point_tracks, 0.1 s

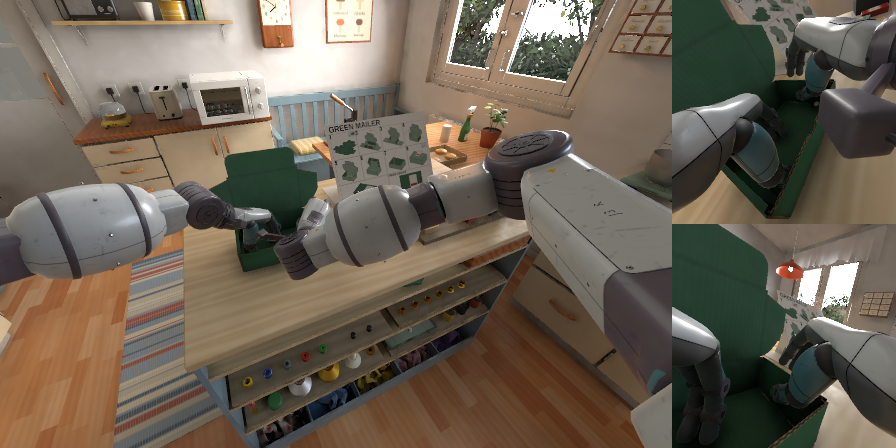R -72 -10 808, -11 16 98, 45 -87 19, 39, tips 23 27 154, 30 86 155, 5 86 155. L -200 69 770, 15 79 59, -37 60 -71, 60, tips 22 -18 153, 30 -98 155, 6 -98 154. Base. Head -19 38. Camera 550, 0 -79 -61
0: (312.5, 211.8, 0.691)
1: (306.7, 228.1, 0.803)
2: (315.8, 211.2, 0.814)
3: (0.023, 0.027, 0.154)
4: (0.030, 0.086, 0.155)
5: (0.005, 0.086, 0.155)
10: (252.3, 213.1, 0.699)
11: (258.0, 256.3, 0.742)
12: (273.2, 238.1, 0.799)
13: (0.022, -0.018, 0.153)
14: (0.030, -0.098, 0.155)
15: (0.006, -0.098, 0.154)
base: (0.000, 0.000, 0.000)
head: (-0.332, 0.661)

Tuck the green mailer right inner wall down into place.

0: (311.7, 209.1, 0.695)
1: (308.4, 224.4, 0.808)
2: (313.7, 209.9, 0.817)
3: (0.021, 0.033, 0.152)
4: (0.030, 0.089, 0.155)
5: (0.005, 0.089, 0.155)
10: (252.0, 218.8, 0.708)
11: (258.1, 261.1, 0.752)
12: (273.6, 241.8, 0.809)
13: (0.016, -0.015, 0.153)
14: (0.029, -0.098, 0.154)
15: (0.006, -0.099, 0.155)
head: (-0.330, 0.661)
